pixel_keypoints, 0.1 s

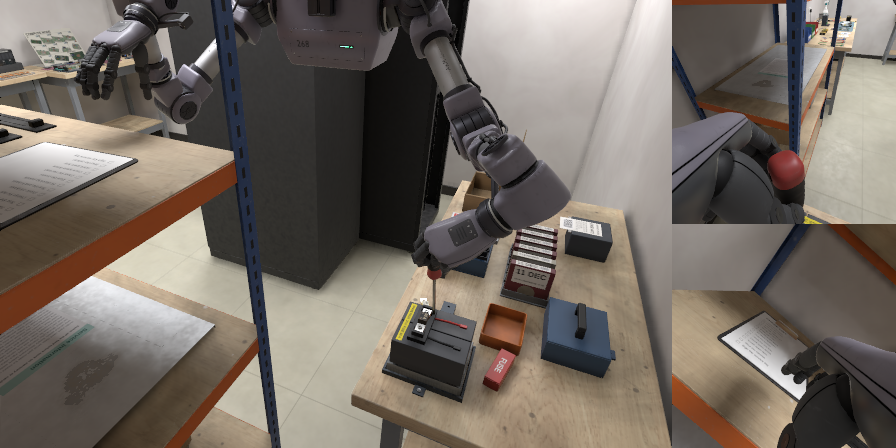R -408 -253 821, -12 95 30, -32 25 -91, 96, tips 15 -12 123, 26 105 124, 5 106 125, -16 106 122, -40 102 103. L 183 55 784, -3 46 89, 97 -21 14, 25, tips 15 -26 124, 22 -66 125, 5 -65 125, -12 -42 56, -28 -40 51. Base. Camera 755, 0 -85 -52

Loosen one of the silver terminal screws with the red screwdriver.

R288204500 L612501499599546496584549499t505462484i498519493m500518492r500501501l500500500 B500500500
